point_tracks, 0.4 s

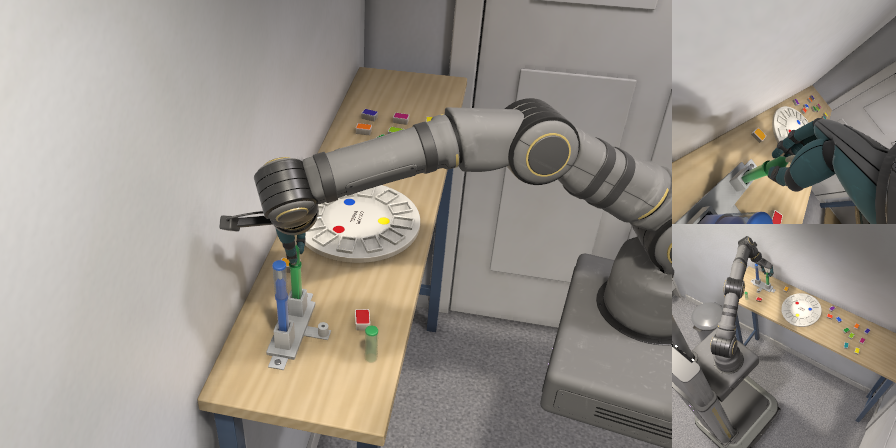R -62 41 1102, 1 79 62, 10 -61 78, 10, tips 12 28 104, 20 50 105, 5 52 105. Base. Camera 837, -1 -79 -61
0: (288.9, 184.0, 1.028)
1: (291.2, 257.9, 1.090)
2: (294.1, 244.7, 1.114)
3: (0.012, 0.028, 0.104)
4: (0.020, 0.050, 0.105)
5: (0.005, 0.052, 0.105)
base: (0.000, 0.000, 0.000)

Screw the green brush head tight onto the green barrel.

0: (288.6, 184.8, 1.028)
1: (292.0, 259.7, 1.088)
2: (293.1, 244.2, 1.116)
3: (0.013, 0.025, 0.104)
4: (0.020, 0.053, 0.105)
5: (0.005, 0.053, 0.105)
